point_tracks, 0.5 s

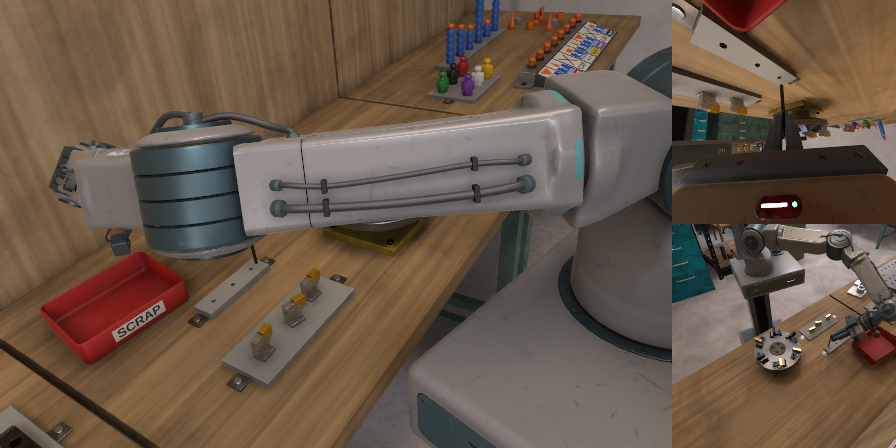R -145 10 809, 79 32 52, -33 -50 80, 5. Base. Camera 525, -10 -83 -55
0: (161.3, 202.6, 0.747)
1: (239.7, 233.6, 0.799)
2: (236.7, 225.2, 0.819)
base: (0.000, 0.000, 0.000)

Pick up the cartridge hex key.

0: (156.1, 205.2, 0.745)
1: (234.8, 235.0, 0.799)
2: (232.4, 228.1, 0.816)
